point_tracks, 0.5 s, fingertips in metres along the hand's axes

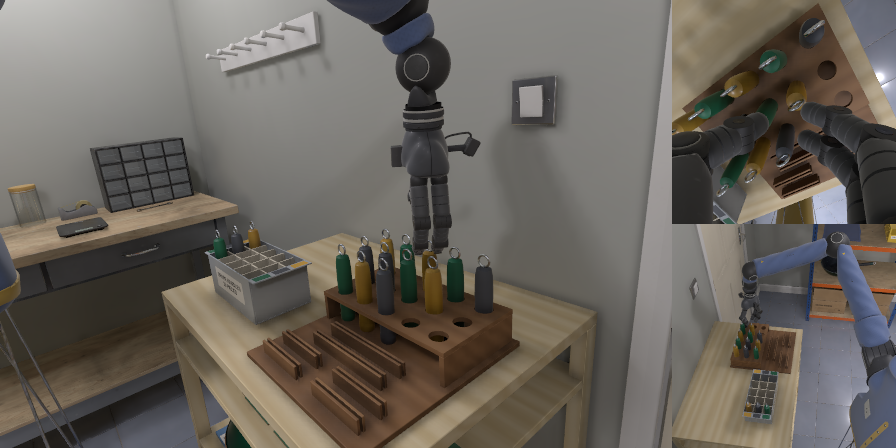R 147 19 688, 9 93 37, 0 37 -93, 30, tips 0 -27 176, 15 26 178, -15 25 178. Base. Camera 432, -10 -95 -28
0: (422.9, 163.7, 0.644)
1: (420.9, 228.7, 0.712)
2: (426.7, 240.6, 0.665)
3 thumb: (0.000, -0.027, 0.176)
4 index: (0.015, 0.026, 0.178)
5 middle: (-0.015, 0.025, 0.178)
base: (0.000, 0.000, 0.000)

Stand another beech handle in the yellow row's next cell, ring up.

0: (427.4, 166.3, 0.641)
1: (425.8, 231.6, 0.708)
2: (432.1, 243.6, 0.661)
